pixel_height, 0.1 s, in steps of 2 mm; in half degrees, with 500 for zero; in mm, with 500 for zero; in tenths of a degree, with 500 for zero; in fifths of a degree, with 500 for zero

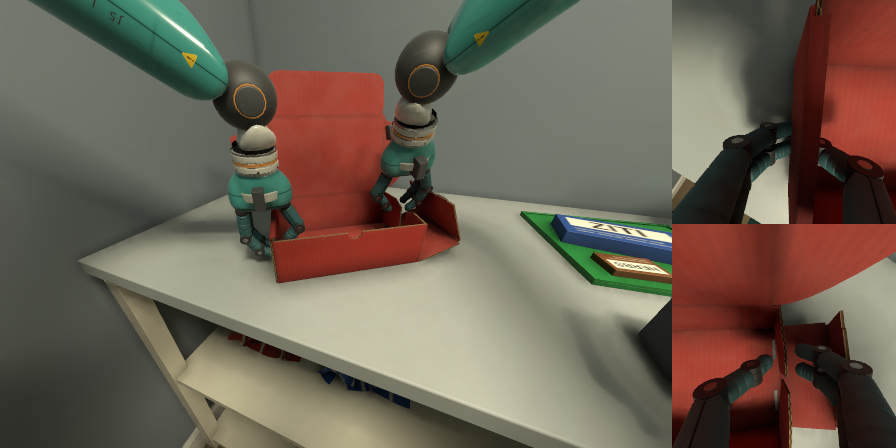R 124 175 420, 7 90 42, 96 -18 21, 24, tips 0 -21 146, 12 20 146, -12 20 146. L -117 224 333, -5 99 14, 98 2 22, 3, tips 0 23 143, 12 3 144, -12 3 143. Base. Head 0 28. Camera 1067, 0 47 88, 100 0 0

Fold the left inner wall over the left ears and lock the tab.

R396205443500500501501t500500500i500500500m500500500 L269252417499500501497t500472487i500521487m500517489
